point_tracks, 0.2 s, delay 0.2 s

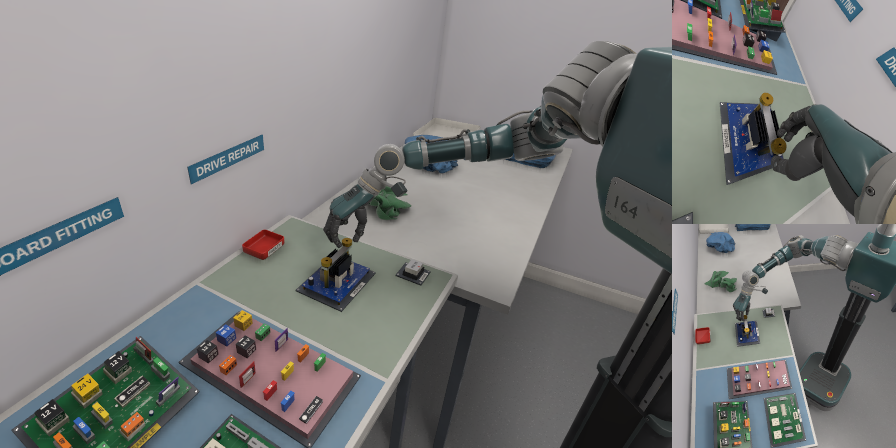R 27 38 1028, -1 85 53, -95 16 -27, 31, tips 15 24 124, 24 70 125, 7 70 125, -10 41 64, -22 39 58. Base. Camera 681, 1 -85 -53
0: (347.3, 195.9, 0.964)
1: (355.7, 236.6, 1.035)
2: (336.2, 240.0, 1.021)
3: (0.015, 0.024, 0.124)
4: (0.024, 0.070, 0.125)
5: (0.007, 0.070, 0.125)
6: (-0.010, 0.041, 0.064)
7: (-0.022, 0.039, 0.058)
base: (0.000, 0.000, 0.000)

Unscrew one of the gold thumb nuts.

0: (347.4, 196.1, 0.963)
1: (355.8, 241.3, 1.017)
2: (337.0, 235.9, 1.037)
6: (-0.010, 0.040, 0.066)
7: (-0.022, 0.039, 0.060)
